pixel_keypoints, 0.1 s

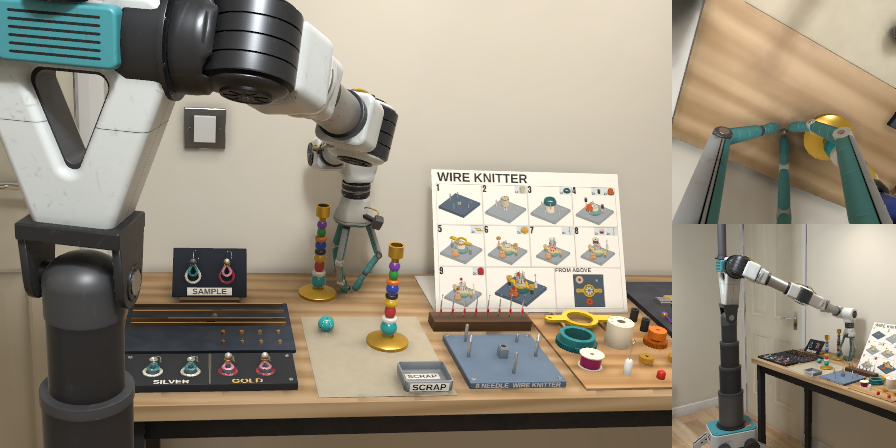R 26 131 1763, -7 94 34, -99 -4 -10, 17, tips 0 -15 200, 13 8 199, -13 7 199. Base. Camera 720, 7 -94 -33

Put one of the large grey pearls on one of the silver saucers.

R515513500518591500505590501t500505499i496498500m502499500 B500500500
